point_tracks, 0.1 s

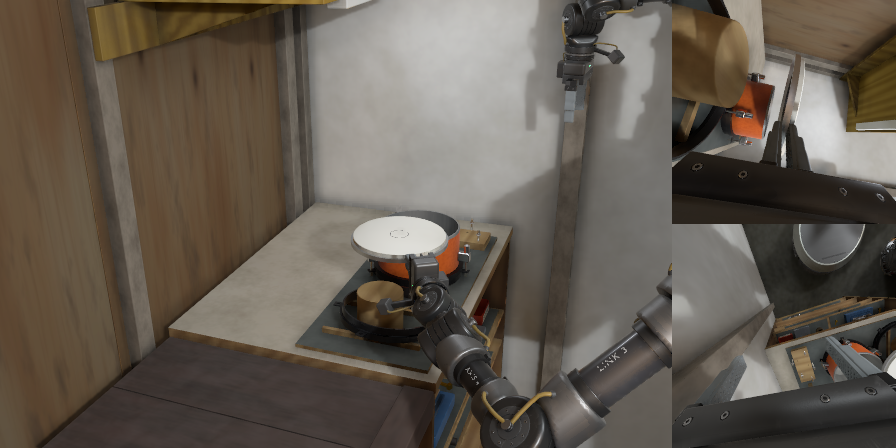R 555 -263 1712, 3 92 39, -47 36 -81, 110. L 152 78 1483, -15 -39 91, -3 -92 -39, 8. Camera 821, -3 -92 -39
0: (578.4, 57.9, 1.665)
1: (578.9, 103.4, 1.765)
2: (567.6, 116.6, 1.660)
10: (425.7, 289.4, 1.374)
11: (410.4, 255.4, 1.478)
12: (410.2, 267.7, 1.489)

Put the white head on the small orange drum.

0: (578.6, 57.7, 1.665)
1: (579.1, 103.3, 1.764)
2: (567.7, 116.5, 1.659)
10: (429.1, 275.5, 1.426)
11: (416.0, 245.0, 1.532)
12: (415.9, 253.7, 1.540)
